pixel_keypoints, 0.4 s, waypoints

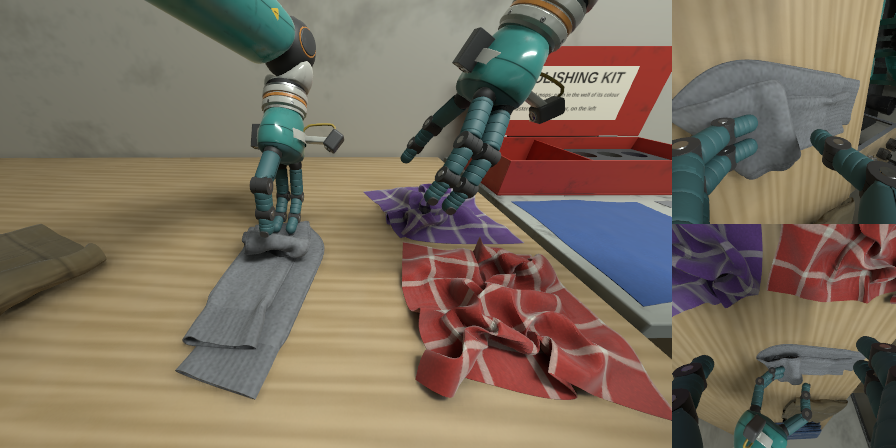R 110 -67 298, -47 74 47, 0 54 -84, 125, tips 0 -72 146, 12 71 146, -12 71 147. L -82 -1 329, -8 100 2, -12 1 -99, 46, tips 0 32 146, 12 -31 147, -12 -31 146. Base. Head 0 33. Camera 1055, 0 -84 -54

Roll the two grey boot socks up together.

R663268500572394495608456508t500500499i500501500m500500500 L448368519435496548446497478t500487500i500512500m500511500
